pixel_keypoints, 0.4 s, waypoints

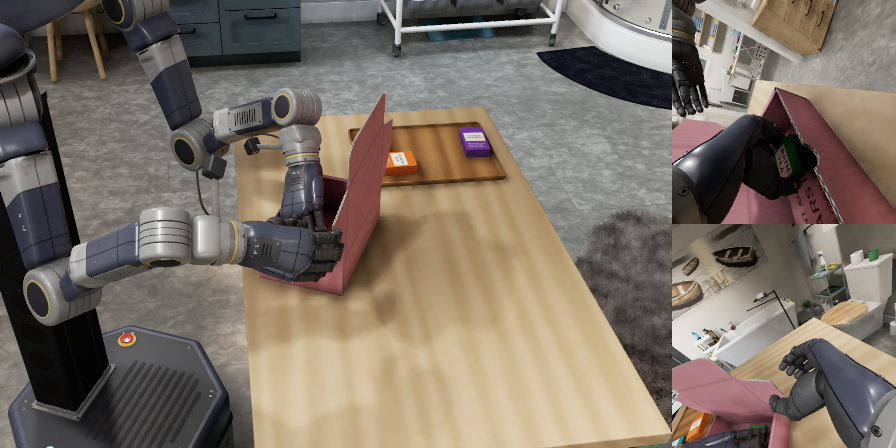R -27 11 1174, 45 -14 88, 87 31 -39, 39, tips 15 20 124, 21 74 126, 4 74 125, -13 75 122, -28 77 109. L -37 33 1410, 38 80 46, 30 -58 76, 50, tips 15 -12 124, 21 -77 126, 4 -77 126, -12 -73 121, -28 -90 109. Base. Camera 1783, 1 -79 -61

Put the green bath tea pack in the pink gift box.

R439529500464501499497519501t500500500i500500500r500500500l499500500 L450456509483525505472553513t500487499i500506500m500504499r500502500l500500500 B500500500
